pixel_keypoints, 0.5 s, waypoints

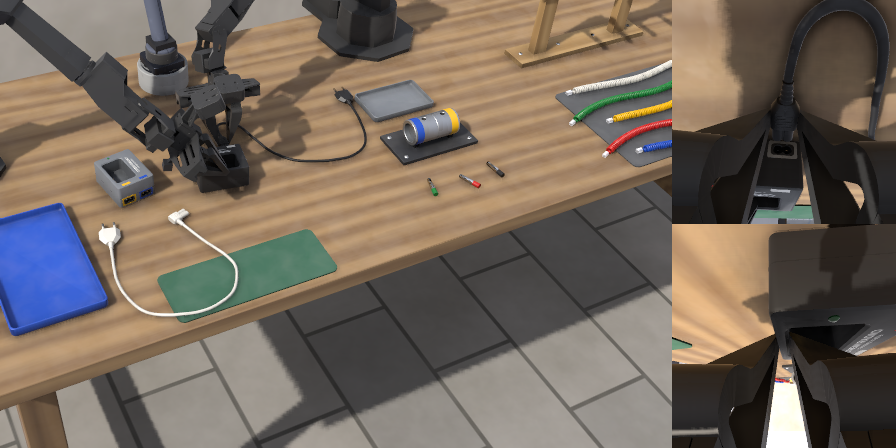R -197 -98 1647, 63 39 67, -32 -67 68, 7. L -211 -158 1745, 5 91 42, 93 -20 31, 18. Camera 1910, 6 -73 -68

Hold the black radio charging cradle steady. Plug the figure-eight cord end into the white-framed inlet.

R337370500390421501386410499 L382287495397378495382382496
